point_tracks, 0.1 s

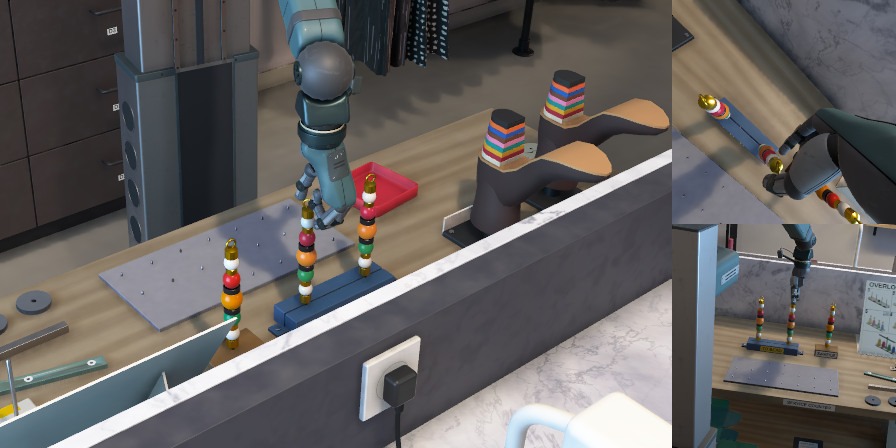R -36 -23 1609, -43 41 80, 51 85 -16, 20, tips 16 23 124, 15 71 125, 6 44 74. Base. Camera 1048, 4 -84 -54
0: (346.9, 169.5, 1.512)
1: (303.1, 195.4, 1.612)
2: (317.0, 218.8, 1.605)
3: (0.016, 0.023, 0.124)
4: (0.015, 0.071, 0.125)
5: (0.006, 0.044, 0.074)
base: (0.000, 0.000, 0.000)

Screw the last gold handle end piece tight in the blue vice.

0: (362.8, 157.5, 1.541)
1: (300.9, 196.8, 1.607)
2: (321.2, 215.2, 1.613)
3: (0.015, 0.023, 0.124)
